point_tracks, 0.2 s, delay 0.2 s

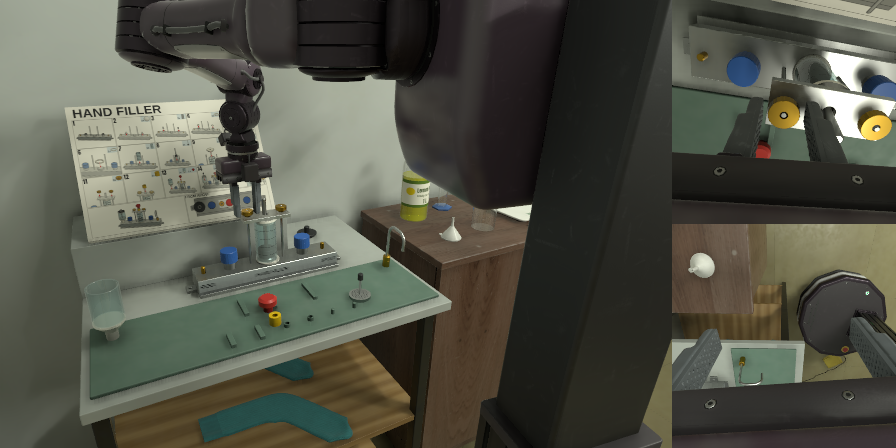R 426 -228 991, -1 93 38, 55 32 -77, 110. L -199 -33 1004, -1 92 39, 85 -20 49, 35. Camera 531, 1 -92 -39
0: (537.2, 62.4, 0.946)
1: (503.0, 115.9, 1.042)
2: (554.7, 124.4, 0.941)
10: (242.1, 156.0, 0.957)
11: (257.4, 206.3, 1.017)
12: (234.4, 210.7, 0.991)

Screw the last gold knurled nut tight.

0: (537.2, 62.4, 0.946)
1: (503.0, 116.0, 1.042)
2: (554.7, 124.4, 0.941)
10: (242.2, 155.8, 0.958)
11: (252.5, 205.8, 1.019)
12: (239.1, 210.9, 0.989)
